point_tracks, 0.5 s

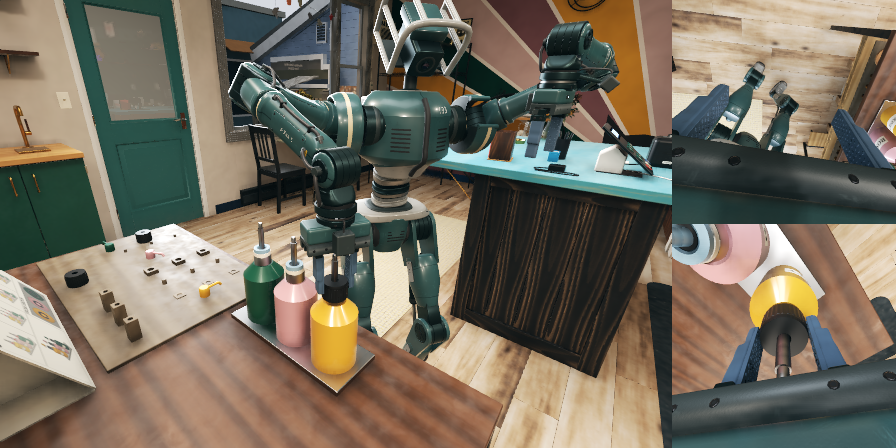R -2 106 587, -1 92 38, 93 -13 36, 46. L 450 -165 716, -1 92 38, -73 25 -63, 110. Base. Camera 1307, 2 -92 -38
0: (334.6, 219.9, 0.541)
1: (316.3, 285.5, 0.575)
2: (350.6, 278.1, 0.598)
10: (555.0, 88.6, 0.670)
11: (529.6, 151.1, 0.675)
12: (549.4, 144.8, 0.757)
base: (0.000, 0.000, 0.000)

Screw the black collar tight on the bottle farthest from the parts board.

0: (334.5, 219.8, 0.541)
1: (317.6, 278.7, 0.595)
2: (350.4, 284.9, 0.578)
